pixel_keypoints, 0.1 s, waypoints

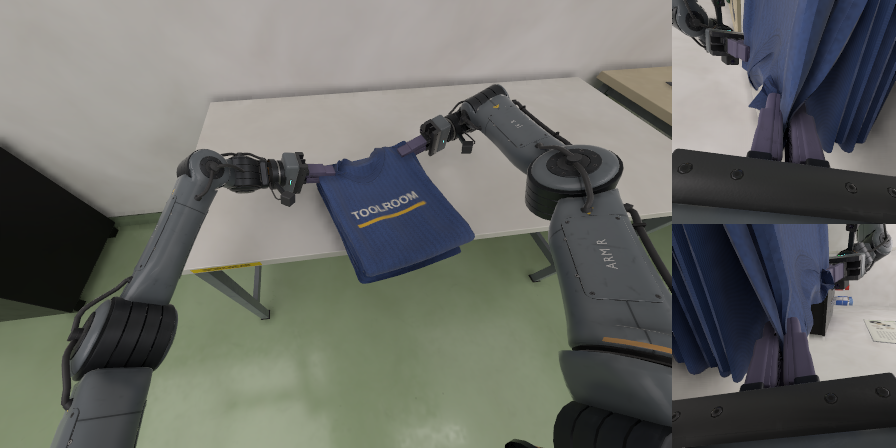R 189 -199 630, -88 46 9, -26 -33 -91, 8. L -20 -132 584, 88 -12 45, -33 53 78, 10. Base. Head -23 57. Camera 1317, 0 -54 -84

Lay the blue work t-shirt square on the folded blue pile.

R602362517564396511564390524 L446422514489427511491418523 B500500500 E498499
